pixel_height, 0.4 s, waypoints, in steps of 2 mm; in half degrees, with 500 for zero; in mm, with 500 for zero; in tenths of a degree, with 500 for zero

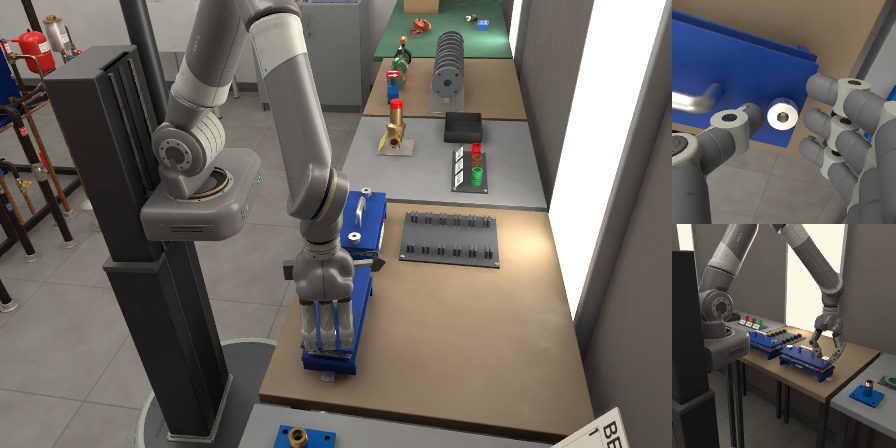R -51 691 662, 0 100 -1, 5 -1 -100, 33, tips 0 -29 176, 30 26 178, 0 27 178, -30 26 178. Base. Camera 1647, -3 58 82, 100 5 0

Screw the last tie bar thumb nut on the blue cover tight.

R328328475501395500499t500500500i500501500m500500500r500501500 B500500500
